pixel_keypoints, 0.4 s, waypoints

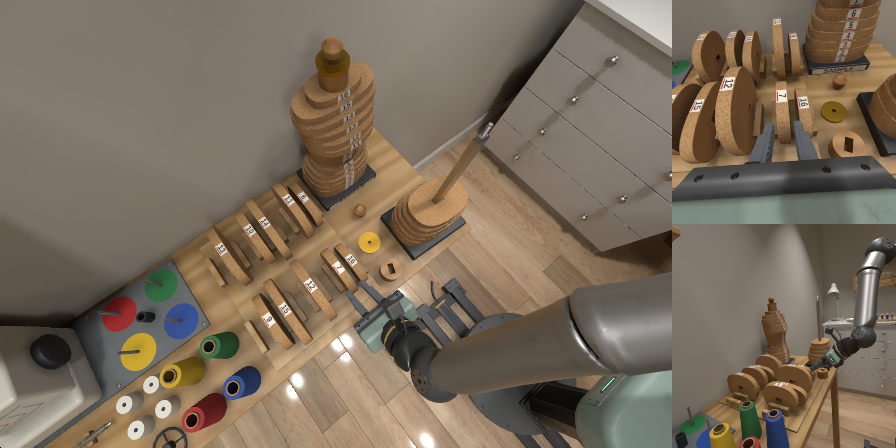R 47 143 653, -49 -41 77, 79 -58 19, 26. Base. Camera 756, -2 -34 -94

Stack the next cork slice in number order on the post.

R544637549504595542519576541 B500500500
